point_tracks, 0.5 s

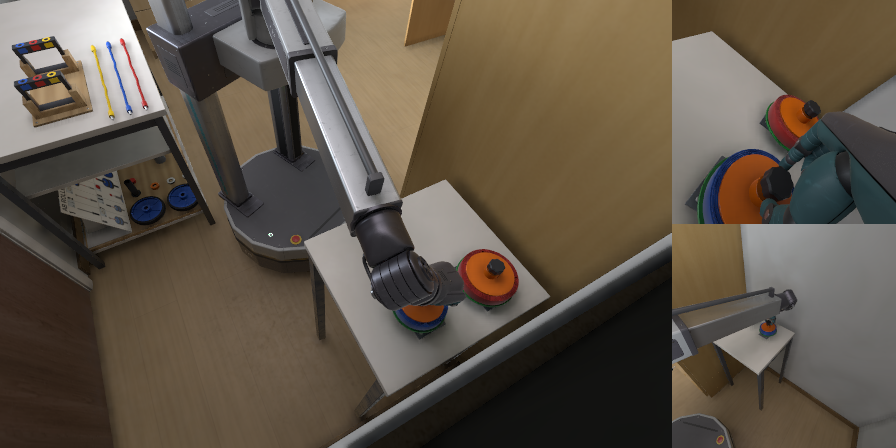R 181 137 693, -2 54 84, 90 -36 26, 16, tips 15 23 122, 15 72 123, 7 36 87, -8 31 78, -19 32 70. Base. Camera 1528, 2 -54 -84
0: (443.1, 265.2, 0.592)
1: (418.4, 295.3, 0.688)
2: (433.3, 288.0, 0.697)
3: (0.015, 0.023, 0.122)
4: (0.015, 0.072, 0.123)
5: (0.007, 0.036, 0.087)
6: (-0.008, 0.031, 0.078)
7: (-0.019, 0.032, 0.070)
base: (0.000, 0.000, 0.000)

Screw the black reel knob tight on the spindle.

0: (442.9, 265.5, 0.592)
1: (420.7, 290.4, 0.695)
2: (430.8, 292.6, 0.693)
3: (0.017, 0.042, 0.116)
4: (0.018, 0.052, 0.119)
5: (0.007, 0.034, 0.083)
6: (-0.008, 0.031, 0.074)
7: (-0.016, 0.031, 0.066)
